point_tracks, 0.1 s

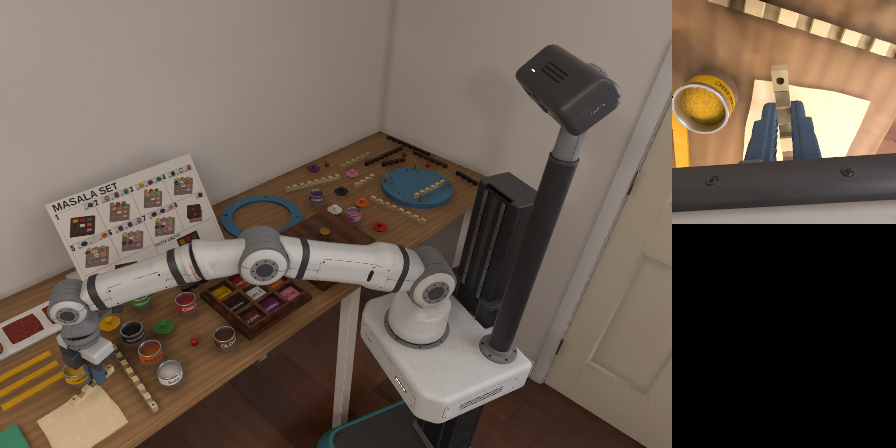R -520 332 1100, -5 82 58, 89 30 -35, 11. Base. Camera 1859, 5 -81 -58
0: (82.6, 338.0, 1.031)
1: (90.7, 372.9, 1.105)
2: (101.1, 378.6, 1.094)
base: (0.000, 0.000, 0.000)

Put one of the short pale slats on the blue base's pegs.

0: (82.7, 319.8, 1.010)
1: (92.7, 357.6, 1.083)
2: (99.7, 361.4, 1.076)
